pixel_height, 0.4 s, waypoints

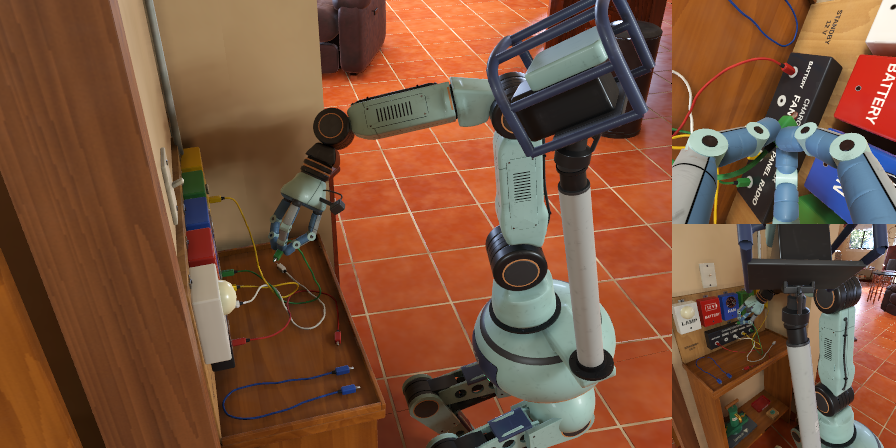R -144 739 1048, -45 76 -48, -83 -55 -9, 2, tips 0 -12 147, 1 1 142, -11 9 147. Base. Camera 966, -3 55 83, 100 5 0

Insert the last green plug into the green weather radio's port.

R269215239478575500498t500513494i494496496m516488490 B500500500
